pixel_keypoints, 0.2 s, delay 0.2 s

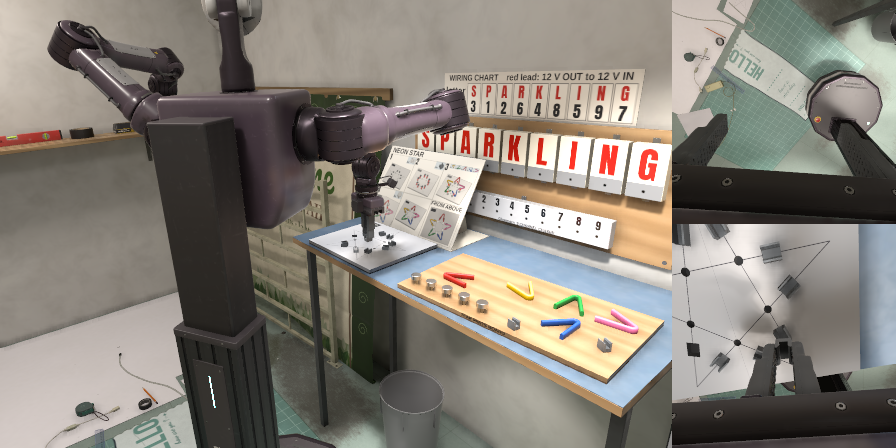R 99 28 1380, 6 94 33, 50 26 -83, 15. L -516 -228 1446, 5 94 33, 91 9 -40, 110. Base. Camera 571, -5 -94 -33

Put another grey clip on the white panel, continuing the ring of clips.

R512448551512501546514504555 L332334500355392500323391500 B500500500
